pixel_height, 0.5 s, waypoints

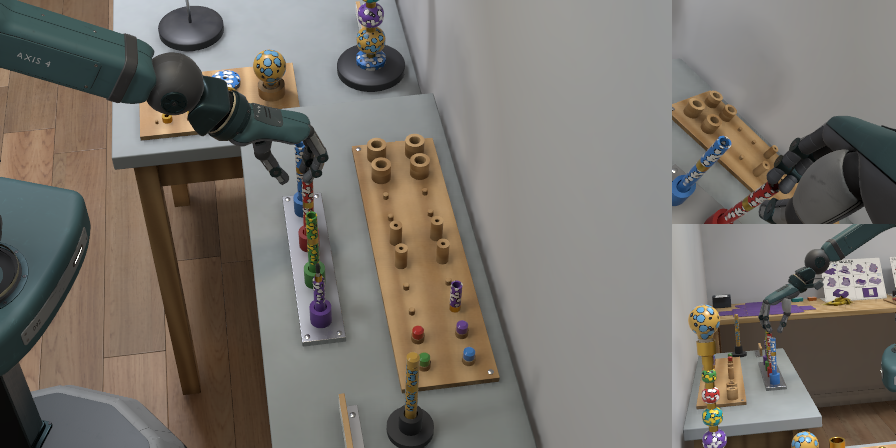R -84 1060 1092, 14 99 2, 98 -14 16, 16, tips 15 32 125, 24 61 125, 6 64 127. Base. Camera 1210, -2 73 68, 100 2 0

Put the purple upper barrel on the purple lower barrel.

R321175162500506505505t500497500i499503500m500501498 B500500500
